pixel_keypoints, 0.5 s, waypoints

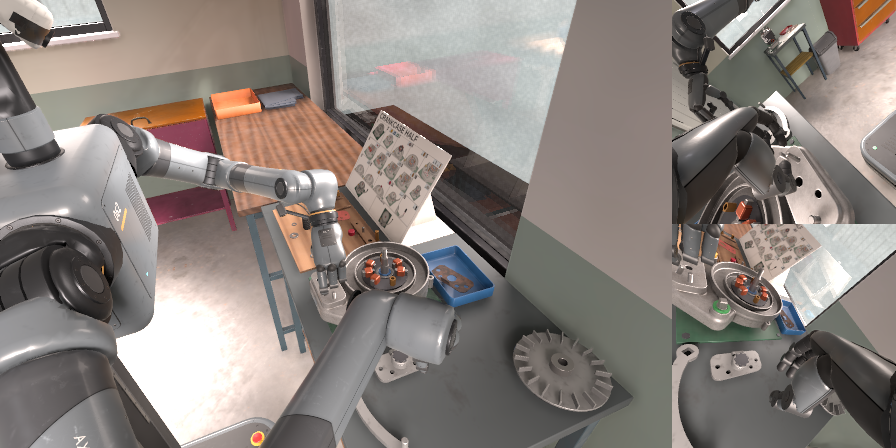R 161 229 641, 9 82 56, 48 -53 70, 30, tips 17 24 123, 26 70 125, 6 70 124, -13 41 66. L -21 136 824, 8 82 56, -21 -54 82, 10, tips 17 -28 108, 26 -65 109, 6 -44 75, -13 -40 67. Base. Camera 702, -8 -81 -58

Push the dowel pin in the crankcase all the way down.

R594623499588714495593675505t500500500i500500500m500500500r500500500 L486537514489588518492606512t500501500i500501500m500500499r500500500 B500500500
